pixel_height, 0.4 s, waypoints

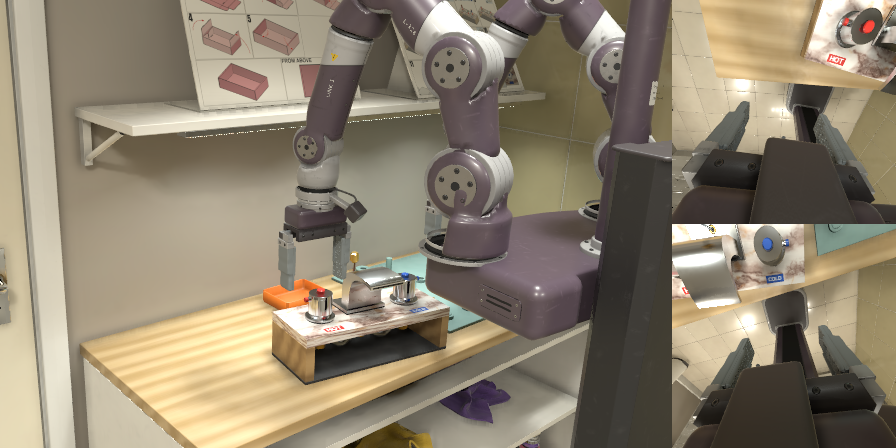R 240 422 1317, 0 100 0, 82 0 58, 94. L -18 438 1140, 0 100 0, 82 0 58, 94. Base. Camera 686, 1 29 96, 100 -4 0

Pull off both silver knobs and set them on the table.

R451247249500500500500 L313284233 B500500500
